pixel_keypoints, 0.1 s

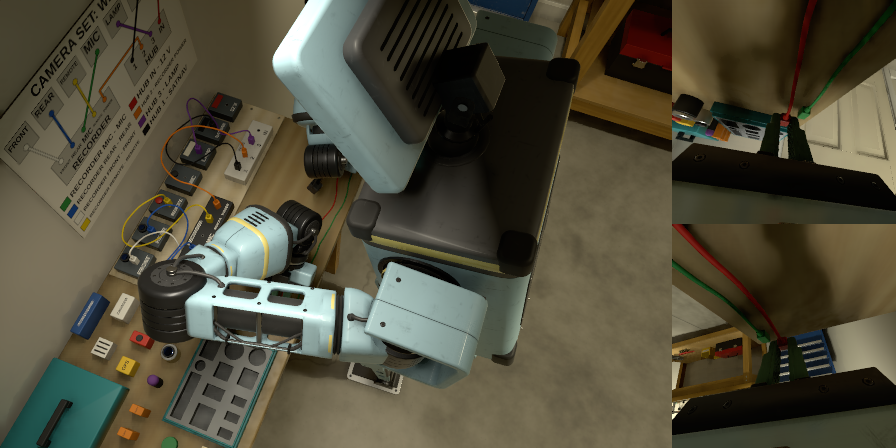R 29 -182 1270, 25 -26 93, -91 -38 14, 12. L -124 181 1099, -25 88 40, 95 31 -9, 12. Base. Camera 1113, 3 -42 -91

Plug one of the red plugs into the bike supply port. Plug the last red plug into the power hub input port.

R495375472511376478503371476 L450537470443611481433607479 B500500500
